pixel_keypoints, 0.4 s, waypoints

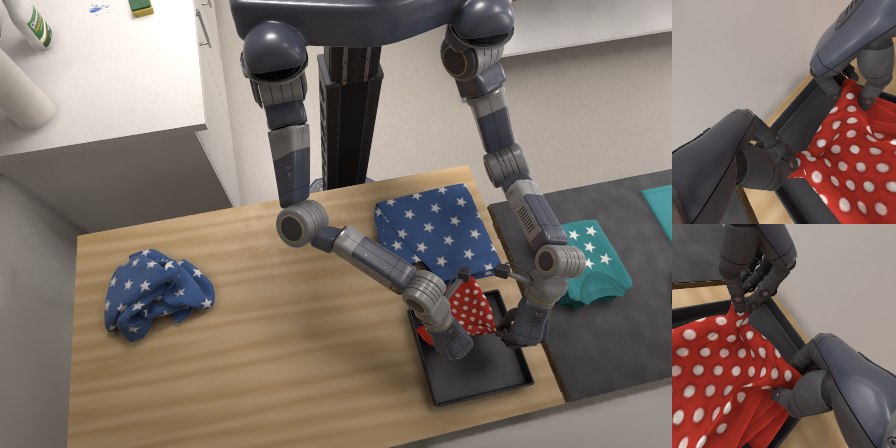R 271 276 944, 5 34 94, 66 70 -29, 0, tips 15 36 125, 21 51 126, 5 50 126, -13 47 121, -27 49 109. L 394 255 933, -10 38 92, 16 -90 40, 0, tips 20 -42 123, 21 -51 126, 8 -50 125, -13 -47 122, -28 -49 109. Base. Camera 1852, 1 -40 -92

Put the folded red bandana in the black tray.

R624686510609684509615695509t506541477i498475487m501486492r500500500l500500500 L693673511666675509666688509t501464478i498524488m497511493r500500500l500500500 B500500500
